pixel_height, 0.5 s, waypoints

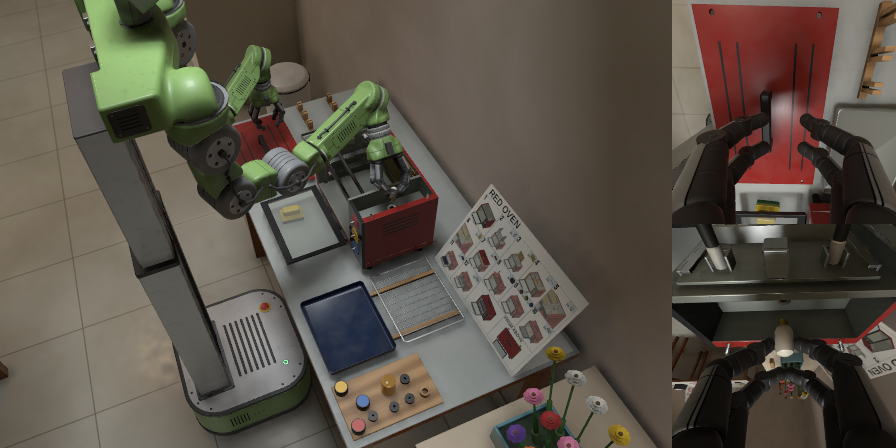R 106 1165 1077, 24 77 -58, 93 0 38, 17, tips 18 -15 147, 18 17 147, -18 8 143, -18 -6 143. L -293 1322 1562, 0 100 0, 93 0 37, 34, tips 19 25 147, 18 -25 147, -18 -25 146, -18 25 147. Base. Camera 1442, -3 77 64, 100 5 0

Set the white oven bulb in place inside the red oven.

R393197243500500500485t500510496i500486495m500497499r500502499 L267121120500500500501i500500500m500501500 B500500500
